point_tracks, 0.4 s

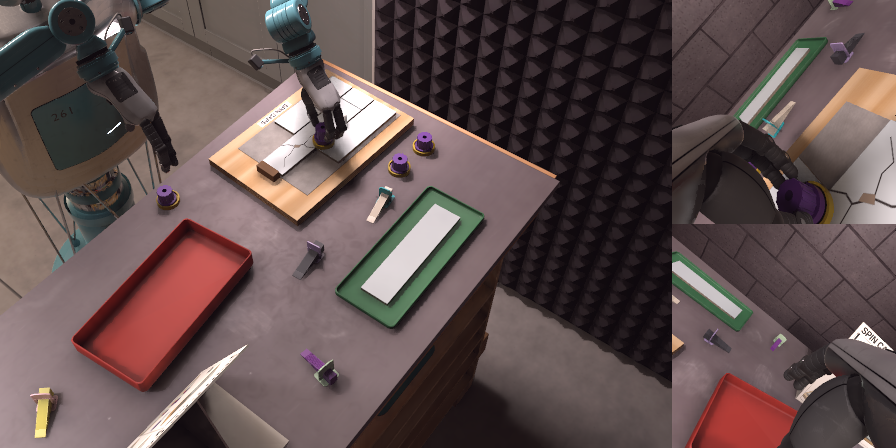R -309 -134 1236, 3 62 79, 69 56 -47, 96, tips 15 -12 123, 21 106 124, 4 106 125. L -26 -192 1498, 4 61 80, -65 -59 48, 32, tips 15 -23 124, 24 -70 125, 7 -70 125. Base. Camera 1130, -3 -62 -79
0: (130.3, 87.3, 1.141)
1: (128.9, 124.8, 1.263)
2: (168.8, 160.5, 1.209)
3: (0.015, -0.012, 0.123)
4: (0.021, 0.106, 0.124)
5: (0.004, 0.106, 0.125)
10: (318.9, 82.0, 1.403)
11: (313.9, 120.3, 1.511)
12: (330.6, 134.2, 1.486)
13: (0.015, -0.023, 0.124)
14: (0.024, -0.070, 0.125)
15: (0.007, -0.070, 0.125)
base: (0.000, 0.000, 0.000)

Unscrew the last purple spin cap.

0: (130.2, 87.5, 1.141)
1: (128.8, 125.0, 1.263)
2: (168.7, 160.7, 1.209)
10: (319.2, 82.0, 1.403)
11: (322.8, 118.1, 1.514)
12: (322.5, 136.8, 1.482)
15: (0.007, -0.071, 0.125)
